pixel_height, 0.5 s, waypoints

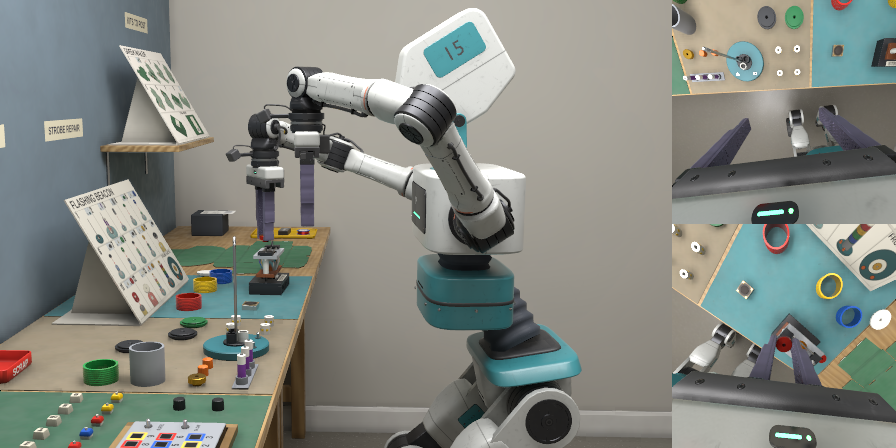R -170 330 1940, 0 100 -1, -45 0 89, 28. L -58 233 1605, 0 100 0, -5 0 100, 128. Base. Camera 476, 0 15 99, 100 0 0

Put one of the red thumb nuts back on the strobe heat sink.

R265238134500500500472 L306214242 B500500500
